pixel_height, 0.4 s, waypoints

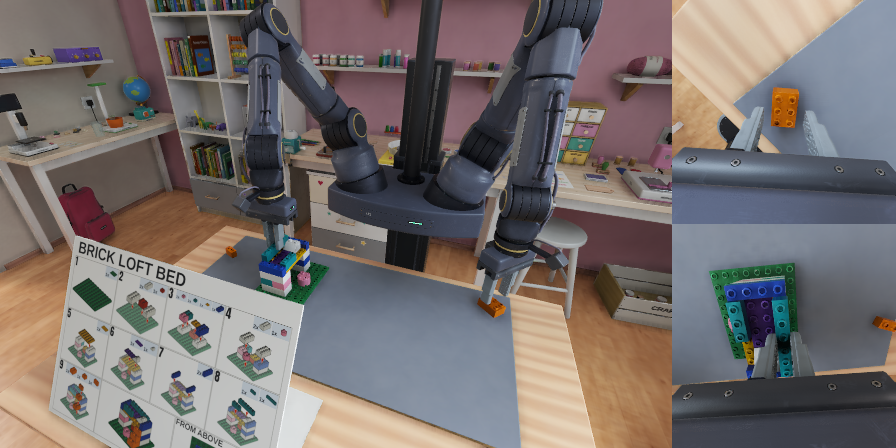R -149 445 657, 0 100 0, -92 0 40, 14. L 348 503 542, 0 100 0, -90 0 -44, 45. Base. Camera 557, 0 51 86, 100 0 0

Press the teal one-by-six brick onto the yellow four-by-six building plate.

R275244107500500500486 L495292054 B500500500
